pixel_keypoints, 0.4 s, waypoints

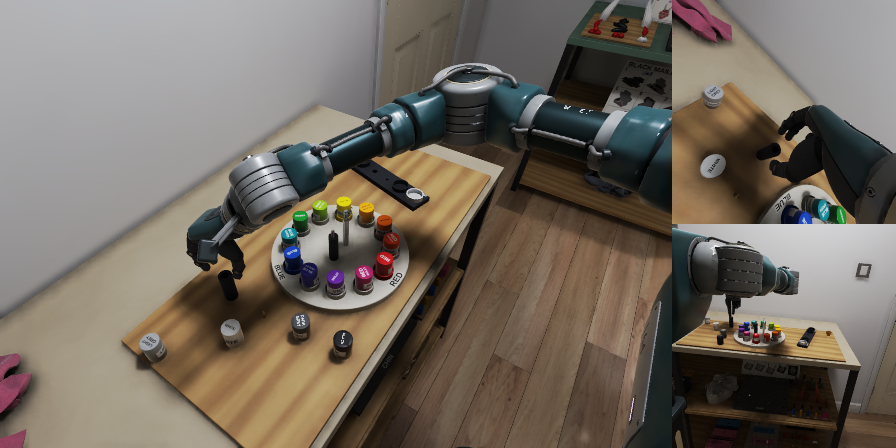R -191 72 662, 1 71 71, -91 -29 30, 41, tips 15 19 125, 24 76 125, 6 74 125, -10 40 66, -22 39 60. Base. Camera 609, -1 -71 -71

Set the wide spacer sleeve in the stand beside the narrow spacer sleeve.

R371492513401576512375559510t500503500i500498501m500497500r500500500l500500500 B500500500
